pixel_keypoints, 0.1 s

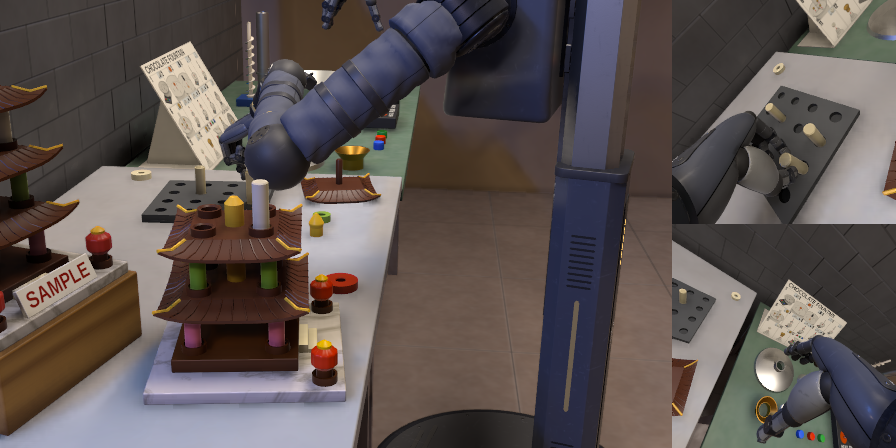R 35 -425 1859, 0 94 34, -95 -11 30, 96, tips 15 -12 123, 21 106 124, 4 106 125, -13 107 122, -28 104 102. L -164 -95 1655, 3 92 39, 86 18 -48, 7, tips 15 -30 124, 16 -60 126, 7 -44 70, -10 -40 62, -21 -39 56. Base. Camera 540, 0 -94 -34

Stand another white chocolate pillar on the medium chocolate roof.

R516127500 L406319492415413493407411491t501492498i501507498m500500497r500500497l501501499 B500500500
